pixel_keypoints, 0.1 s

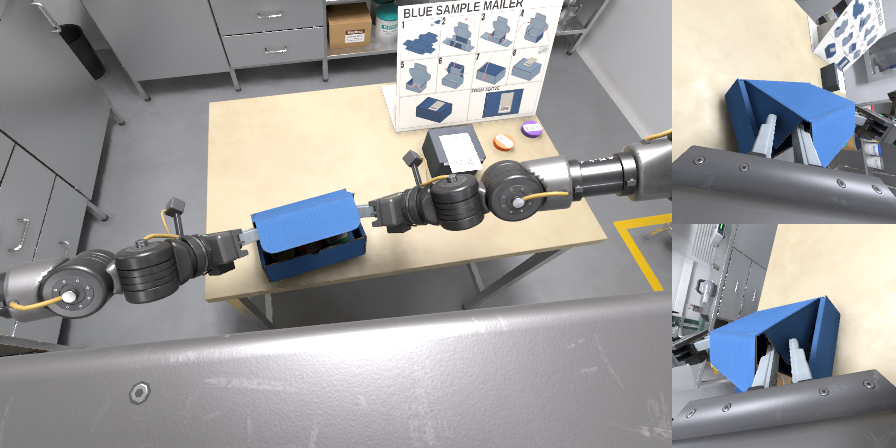R 37 -25 670, -77 5 63, 61 -22 76, 17. L -154 17 642, 56 -24 79, 79 -11 -60, 24. Base. Head -6 63. Camera 1577, 0 -45 -89

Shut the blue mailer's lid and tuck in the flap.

R572509545514502533521493524 L376580555430532542418530529 B500500500
